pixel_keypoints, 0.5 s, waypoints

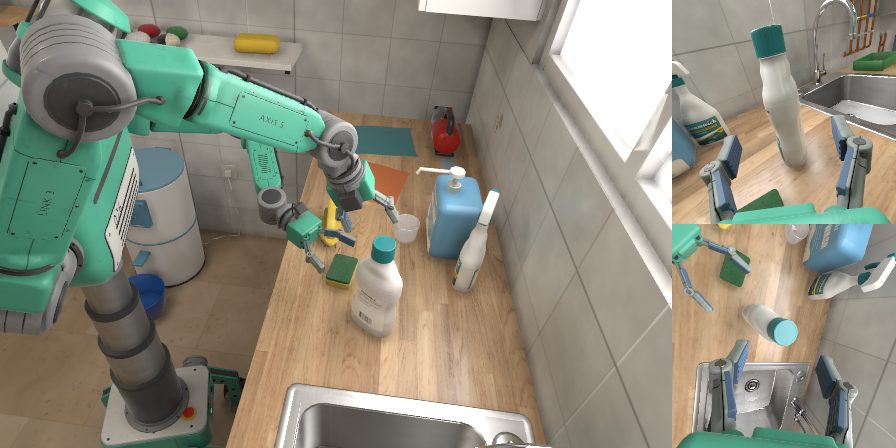R 66 -6 834, 37 59 72, 93 -19 -32, 79. L 5 73 1016, 76 55 -36, -63 48 -61, 99. Base. Camera 875, 5 -75 -66

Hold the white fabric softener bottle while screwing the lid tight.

done
